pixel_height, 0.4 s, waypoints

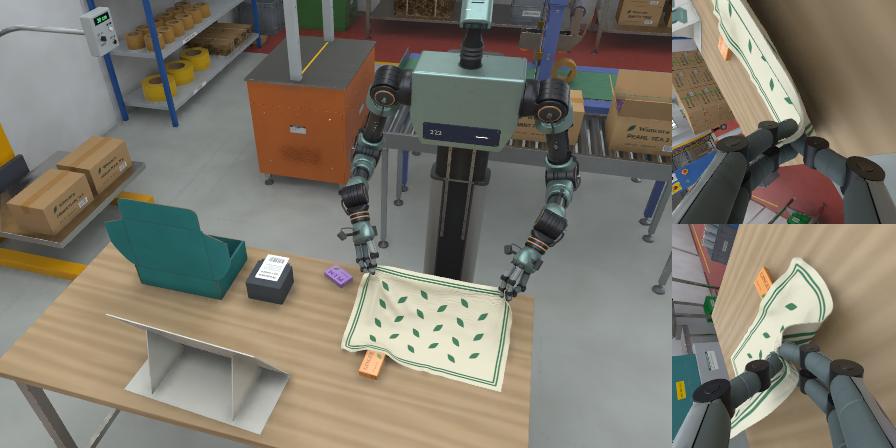R 61 1156 1235, 17 67 -72, -43 71 56, 0, tips 0 -9 145, 12 4 147, -12 4 146. L 440 1157 1119, -55 67 -50, 65 72 25, 0, tips 0 14 144, 12 4 145, -12 7 144. Base. Camera 1297, -2 62 78, 100 4 0

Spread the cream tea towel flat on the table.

R375268091501502498500t500510496i500490496m500492496 L504291091500500500500t500495498i500504497m500502498 B500500500
